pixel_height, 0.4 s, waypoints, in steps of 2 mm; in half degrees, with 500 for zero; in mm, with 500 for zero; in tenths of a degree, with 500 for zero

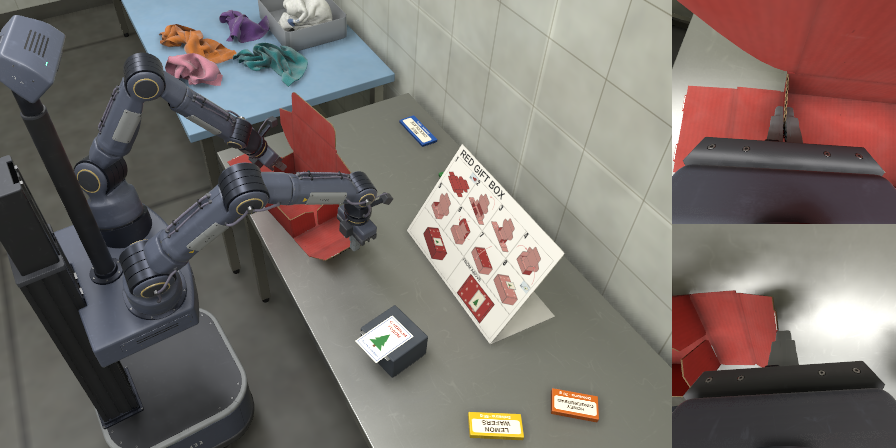R 7 1289 1146, -6 99 8, 57 10 -81, 0. L -212 1297 1487, 44 84 32, 58 0 -81, 2. Base. Camera 2127, -2 72 69, 100 3 0

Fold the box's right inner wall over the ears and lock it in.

R346236421529500521500 L281167412499501502498 B500500500
